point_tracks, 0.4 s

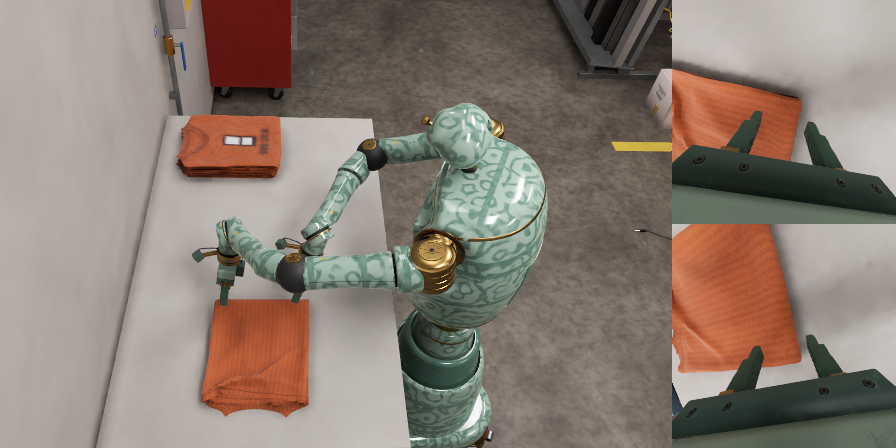R -113 190 1823, -31 79 53, -1 -56 83, 60. L -313 196 1806, -17 83 54, -2 -55 84, 60. Base. Camera 1563, 5 -67 -75
0: (307.3, 257.6, 1.759)
1: (294.8, 299.0, 1.790)
2: (295.9, 280.7, 1.856)
10: (227.8, 258.4, 1.742)
11: (226.1, 283.3, 1.840)
12: (222.4, 301.5, 1.773)
base: (0.000, 0.000, 0.000)

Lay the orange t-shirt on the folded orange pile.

0: (306.5, 264.0, 1.778)
1: (295.3, 305.4, 1.807)
2: (295.8, 287.4, 1.874)
10: (228.7, 265.0, 1.761)
11: (226.7, 289.4, 1.859)
12: (223.8, 307.6, 1.792)
